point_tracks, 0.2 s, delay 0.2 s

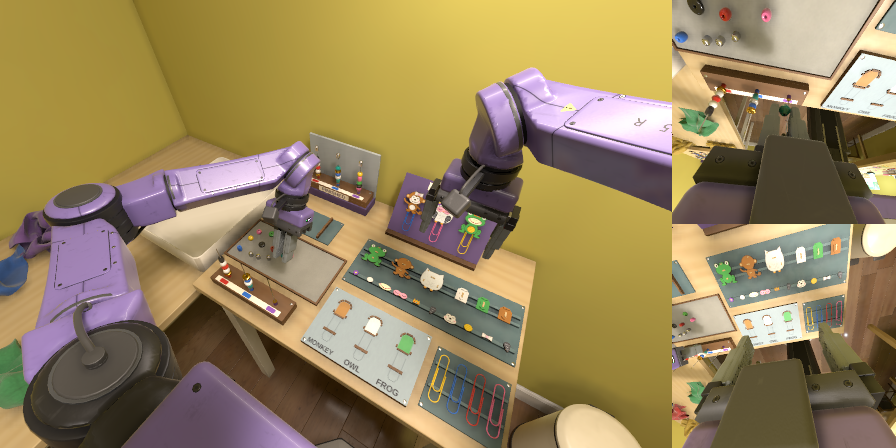R 198 18 482, 0 68 74, 85 39 -36, 94. L -121 68 667, -21 88 43, 86 38 -35, 16. Base. Camera 654, 0 -68 -74
0: (482.8, 176.2, 0.394)
1: (422.5, 220.7, 0.502)
2: (491.6, 248.7, 0.462)
10: (289.5, 205.0, 0.616)
11: (288.3, 255.9, 0.661)
12: (275.8, 249.5, 0.673)
base: (0.000, 0.000, 0.000)

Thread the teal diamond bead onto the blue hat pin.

0: (482.6, 176.2, 0.393)
1: (422.4, 220.7, 0.502)
2: (491.5, 248.7, 0.461)
10: (250.0, 199.2, 0.578)
11: (250.6, 253.4, 0.623)
12: (239.4, 247.4, 0.634)
